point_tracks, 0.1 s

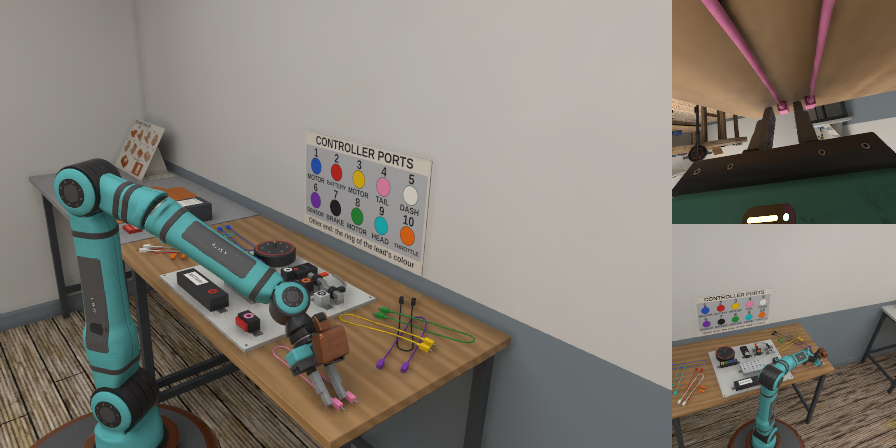R -4 363 1092, 45 83 -33, 78 -19 59, 27. Base. Camera 725, 3 -94 -33
0: (308.4, 343.9, 1.132)
1: (324.3, 399.8, 1.078)
2: (341.7, 391.2, 1.106)
base: (0.000, 0.000, 0.000)

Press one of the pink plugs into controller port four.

0: (308.8, 344.8, 1.131)
1: (324.8, 400.8, 1.077)
2: (342.2, 392.2, 1.105)
